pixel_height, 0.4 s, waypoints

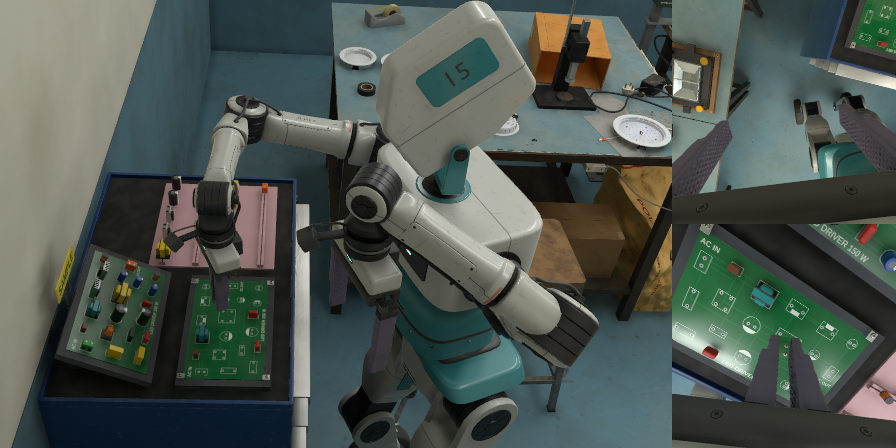R -152 1137 1083, 1 100 1, -43 0 90, 12. L 89 880 793, 0 100 0, -40 0 92, 128. Base. Camera 1202, 4 65 76, 100 -7 0

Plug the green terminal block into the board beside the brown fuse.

R203344058499539502488 L356328321500500500500
